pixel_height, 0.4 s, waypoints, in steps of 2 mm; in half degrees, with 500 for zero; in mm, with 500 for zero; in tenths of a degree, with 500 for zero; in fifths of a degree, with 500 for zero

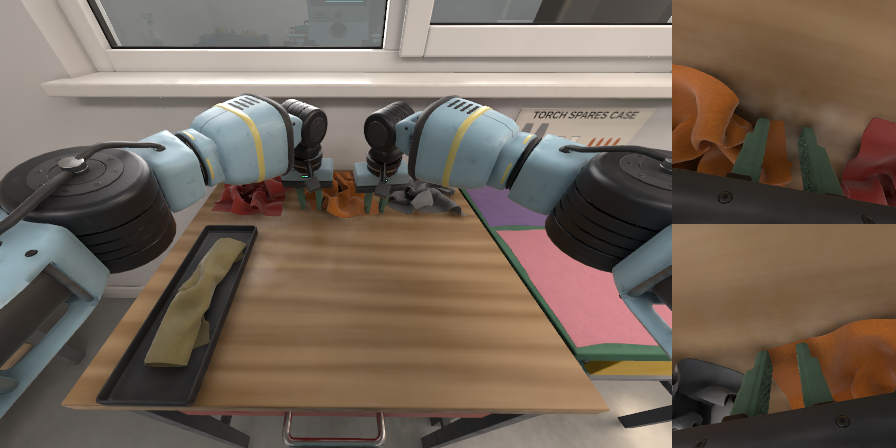R 95 354 453, 0 99 15, -100 1 -9, 24. L -63 354 469, -1 99 14, -100 -1 0, 29. Base. Head 0 42. Camera 1148, 0 67 74, 100 0 0

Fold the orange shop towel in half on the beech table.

R373207397500500500500 L299204396500500500501
